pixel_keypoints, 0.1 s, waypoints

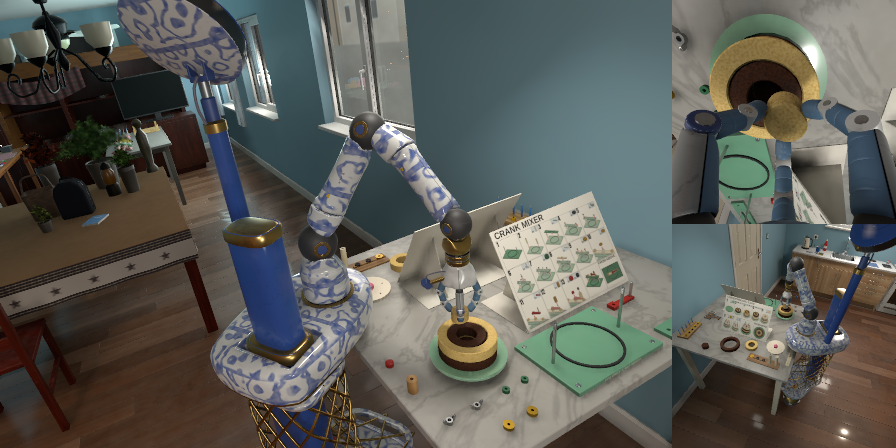R 323 225 1148, 16 89 42, 20 -44 87, 40, tips 0 -27 146, 24 14 146, -26 14 145. Base. Camera 876, -16 -90 -41

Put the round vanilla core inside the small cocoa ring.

R628586482631654487630637476t500507498i492495497m509494496 B499500500
